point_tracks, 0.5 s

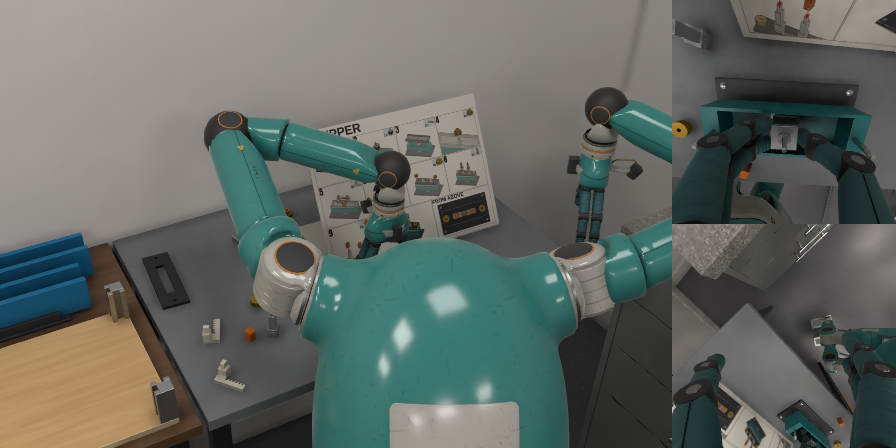R 468 -8 1533, 0 82 57, -16 56 -81, 126, tips 0 -75 146, 12 74 147, -12 74 147. L 95 95 1601, -2 82 57, 88 -26 40, 22, tips 0 20 144, 12 -19 146, -12 -19 146. Base. Camera 1060, 0 -82 -57
0: (593.4, 164.0, 1.464)
1: (578.7, 198.1, 1.592)
2: (585.4, 241.1, 1.473)
3: (0.000, -0.075, 0.146)
4: (0.012, 0.074, 0.147)
5: (-0.012, 0.074, 0.147)
10: (386.4, 221.2, 1.533)
11: (392.1, 268.2, 1.610)
12: (374.0, 274.2, 1.593)
13: (0.000, 0.020, 0.144)
14: (0.012, -0.019, 0.146)
15: (-0.012, -0.019, 0.146)
base: (0.000, 0.000, 0.000)

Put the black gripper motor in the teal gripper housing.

0: (593.6, 164.1, 1.465)
1: (578.8, 198.1, 1.592)
2: (585.6, 241.1, 1.473)
10: (386.2, 224.3, 1.537)
11: (389.0, 272.0, 1.611)
12: (376.9, 276.0, 1.600)
13: (0.000, 0.019, 0.144)
14: (0.012, -0.018, 0.146)
15: (-0.012, -0.018, 0.146)
